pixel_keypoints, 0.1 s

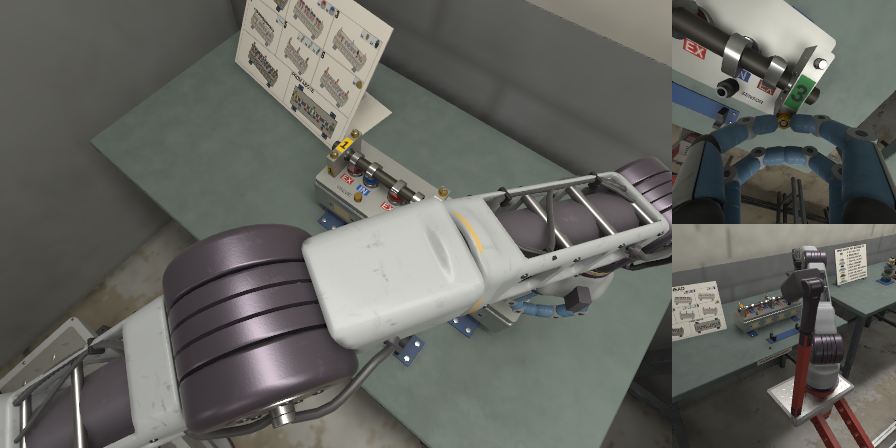R 299 118 582, 0 53 85, 99 14 -8, 10, tips 19 -13 131, 18 14 132, -18 5 129, -18 -5 129. Base. Camera 1639, -1 -42 -91

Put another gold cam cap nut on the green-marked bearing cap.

R731561503680603507692615502t499522481i500466470m500472474r500528474 B500500500
